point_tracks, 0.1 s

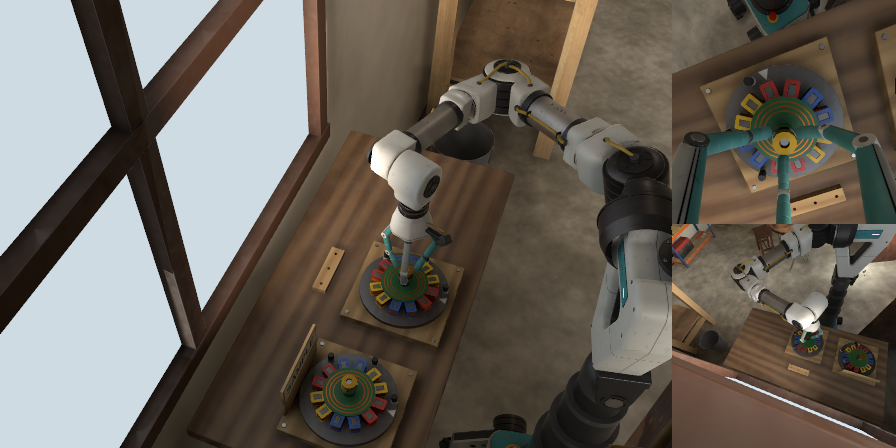R 151 99 1592, 1 64 77, -95 24 -19, 35, tips 0 -24 199, 20 12 199, -21 11 200. Base. Camera 1386, 0 -64 -77
0: (409.1, 234.1, 1.499)
1: (417.1, 265.7, 1.597)
2: (393.3, 272.2, 1.587)
3: (0.000, -0.024, 0.199)
4: (0.020, 0.012, 0.199)
5: (-0.021, 0.011, 0.200)
base: (0.000, 0.000, 0.000)

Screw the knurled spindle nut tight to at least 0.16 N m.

0: (409.3, 233.9, 1.499)
1: (416.6, 265.0, 1.599)
2: (393.7, 273.0, 1.585)
5: (-0.020, 0.011, 0.200)
